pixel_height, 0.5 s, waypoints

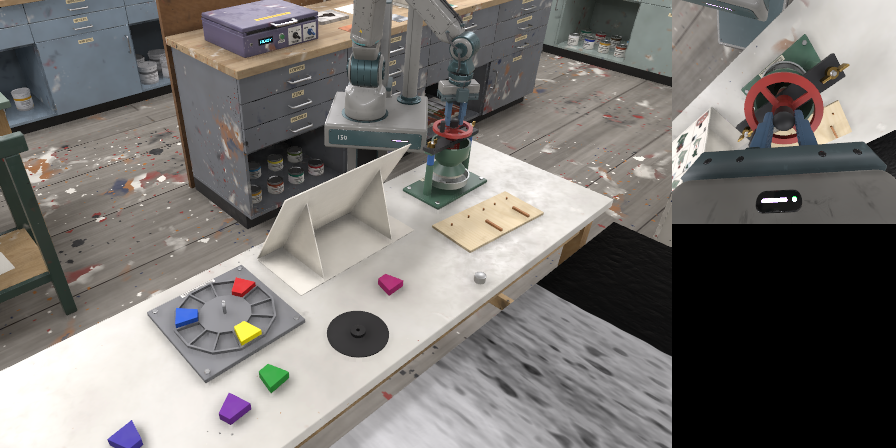R 355 718 1548, -1 100 -1, 99 1 16, 30. Base. Camera 952, 0 58 82, 100 0 0

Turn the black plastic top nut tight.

R453120234498623499470
